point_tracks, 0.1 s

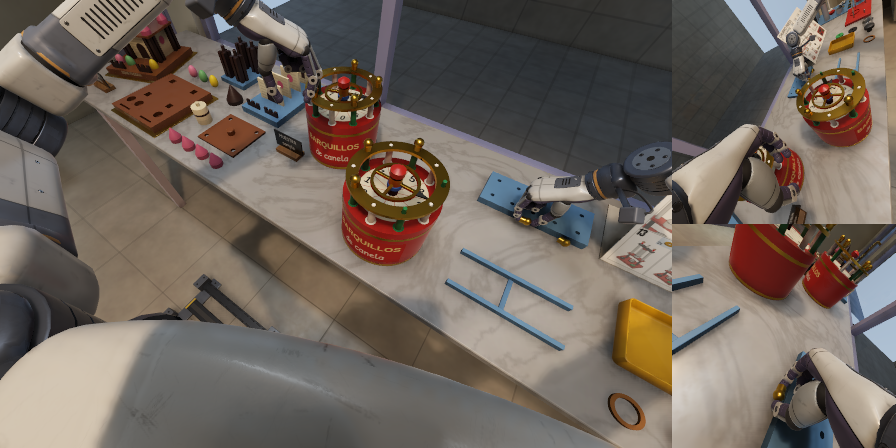R 458 -12 629, 6 57 82, -85 -41 35, 8, tips 15 30 124, 15 64 125, 7 44 68, -10 40 60, -21 40 54. L -80 -240 487, 0 55 84, -98 15 -9, 37, tips 15 -21 124, 24 -73 126, 6 -73 125, -10 -40 66, -21 -39 59. Camera 550, 0 -54 -84
0: (558.3, 183.1, 0.531)
1: (533.0, 220.5, 0.624)
2: (520.0, 215.8, 0.634)
3: (0.015, 0.030, 0.124)
4: (0.015, 0.064, 0.125)
5: (0.007, 0.044, 0.068)
6: (-0.010, 0.040, 0.060)
7: (-0.021, 0.040, 0.054)
10: (280.2, 15.3, 0.387)
11: (276.3, 95.1, 0.485)
12: (306.9, 92.0, 0.490)
13: (0.015, -0.021, 0.124)
14: (0.024, -0.073, 0.126)
15: (0.006, -0.073, 0.125)
16: (-0.010, -0.040, 0.066)
17: (-0.021, -0.039, 0.059)

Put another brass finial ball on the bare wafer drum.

0: (559.9, 183.4, 0.522)
1: (532.1, 218.9, 0.619)
2: (522.7, 217.4, 0.623)
3: (0.016, 0.036, 0.122)
4: (0.016, 0.058, 0.123)
5: (0.007, 0.044, 0.066)
6: (-0.010, 0.041, 0.057)
7: (-0.021, 0.041, 0.052)
10: (279.9, 15.2, 0.386)
11: (276.1, 95.1, 0.484)
12: (306.7, 92.0, 0.490)
14: (0.024, -0.072, 0.126)
